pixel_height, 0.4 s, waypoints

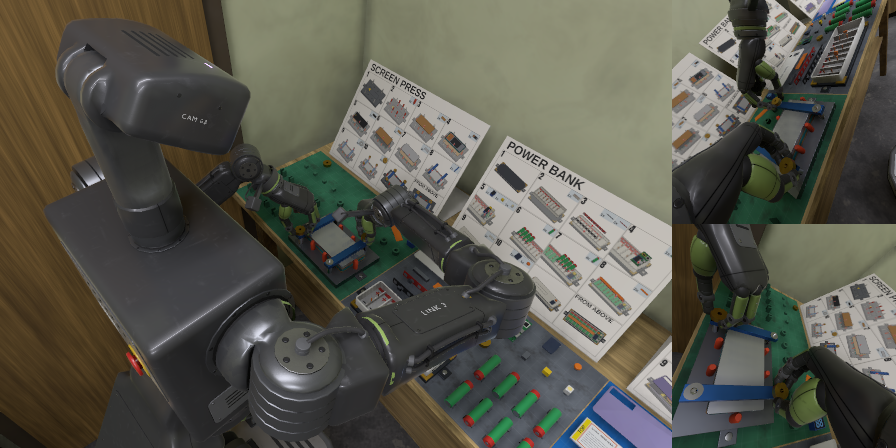R 83 797 735, 0 100 0, -19 0 98, 16, tips 13 31 124, 25 61 125, 5 62 125, -10 41 58, -21 40 52. L -78 799 758, 0 100 1, -100 0 -5, 15, tips 21 -32 123, 23 -63 125, 6 -61 124, -10 -41 58, -21 -41 53. Base. Camera 862, 1 72 70, 100 -1 0

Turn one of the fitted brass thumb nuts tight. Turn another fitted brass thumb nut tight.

R366235065500544499485t506518494i497489496m500490496r499501499l500501499 L299228064500543500485t492472487i498517493m500513493r499499499l500499499 B500500500
